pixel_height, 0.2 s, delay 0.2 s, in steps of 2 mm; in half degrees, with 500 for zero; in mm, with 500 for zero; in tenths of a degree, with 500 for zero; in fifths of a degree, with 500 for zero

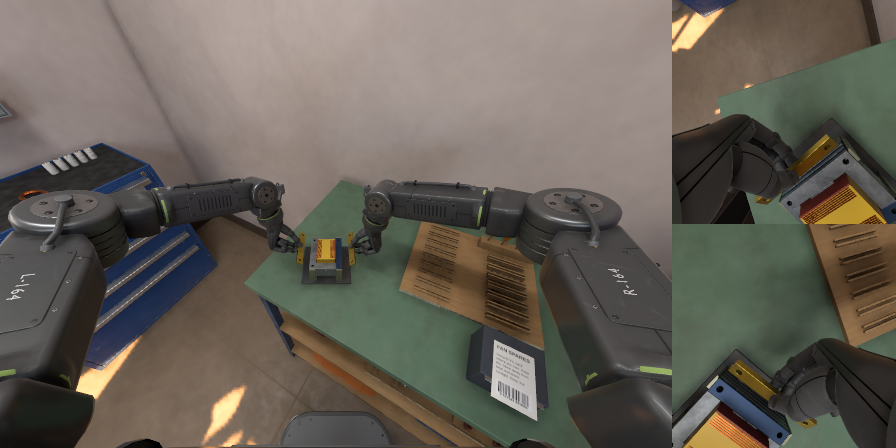R 53 519 407, -71 71 -1, 71 71 0, 1, tips 13 32 104, 21 46 105, 5 46 105, -9 36 47, -18 35 43. L -111 517 409, 76 64 -10, 65 -76 7, 1, tips 13 -33 104, 20 -46 105, 6 -47 106, -9 -36 47, -18 -35 43. Base. Head 0 46. Camera 1465, 0 72 69, 100 0 0

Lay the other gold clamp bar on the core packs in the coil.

R352246473500501500499t502516494i498492497m499493497r500499500l500500500 L298245474500500500499t502486494i498508498m499507497r500500500l500500500 B500500500 E501500
